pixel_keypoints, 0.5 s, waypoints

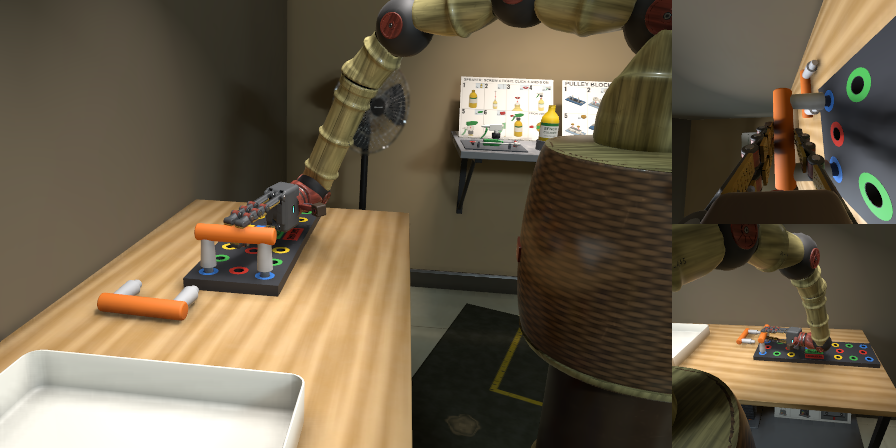R -181 13 1054, -46 33 -82, -2 92 38, 31. Base. Camera 444, 3 -95 -31

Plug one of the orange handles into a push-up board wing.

R439487503404511509405525498 B500500500
